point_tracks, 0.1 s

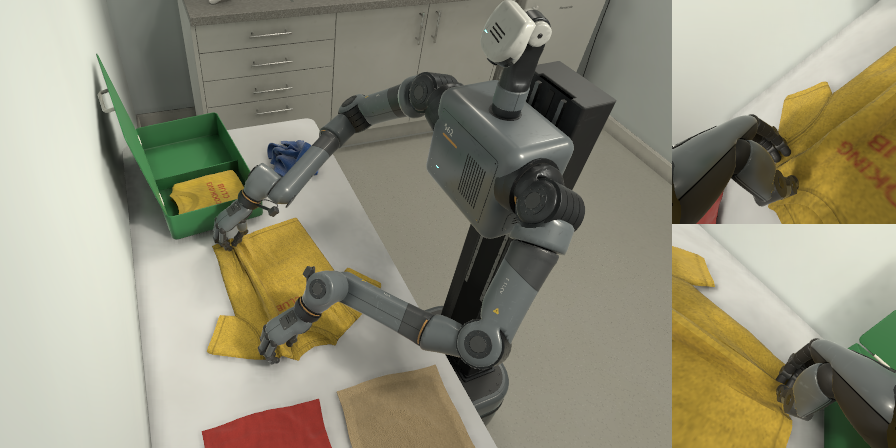R -294 57 1474, -5 71 70, -90 27 -35, 0, tips 18 46 118, 25 61 124, 6 62 123, -14 62 121. L -133 294 1244, -5 71 70, 90 -26 34, 30, tips 17 -26 123, 26 -71 124, 6 -73 124, -15 -70 121. Base. Camera 1106, 5 -71 -70
0: (229.0, 212.3, 1.390)
1: (236.1, 241.8, 1.478)
2: (229.3, 243.8, 1.471)
3: (0.018, 0.046, 0.118)
4: (0.025, 0.061, 0.124)
5: (0.006, 0.062, 0.123)
6: (-0.014, 0.062, 0.121)
10: (279.0, 315.5, 1.160)
11: (289.8, 341.0, 1.253)
12: (270.4, 348.0, 1.236)
13: (0.017, -0.026, 0.123)
14: (0.026, -0.071, 0.124)
15: (0.006, -0.073, 0.124)
16: (-0.015, -0.070, 0.121)
base: (0.000, 0.000, 0.000)

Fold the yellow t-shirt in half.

0: (228.8, 213.1, 1.392)
1: (241.2, 240.9, 1.485)
2: (224.2, 245.9, 1.468)
3: (0.017, 0.022, 0.123)
4: (0.026, 0.071, 0.125)
5: (0.006, 0.071, 0.124)
6: (-0.015, 0.071, 0.121)
10: (278.7, 316.3, 1.162)
11: (284.0, 343.8, 1.249)
12: (276.3, 346.6, 1.243)
13: (0.023, -0.068, 0.102)
14: (0.024, -0.045, 0.116)
15: (0.006, -0.059, 0.119)
16: (-0.015, -0.067, 0.121)
